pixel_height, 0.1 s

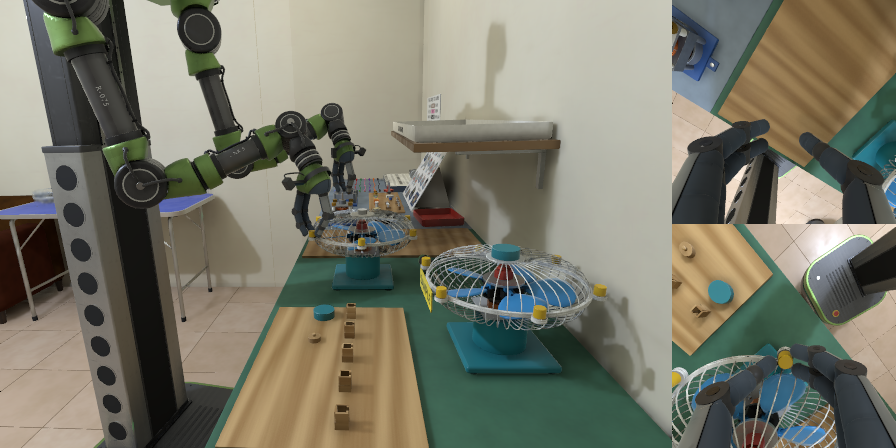R -62 252 914, -5 100 -4, -76 -2 65, 16, tips 0 -17 145, 12 17 147, -12 16 146. L 21 223 1307, 0 100 0, 45 0 -89, 32, tips 0 25 145, 12 -24 146, -12 -24 146. Base. Camera 407, -1 25 97, 100 3 0

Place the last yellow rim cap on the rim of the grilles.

R312226160500500500501t500499500i500500500m500500500 L344187183500500500501t500500500i500500500m500500500 B500500500
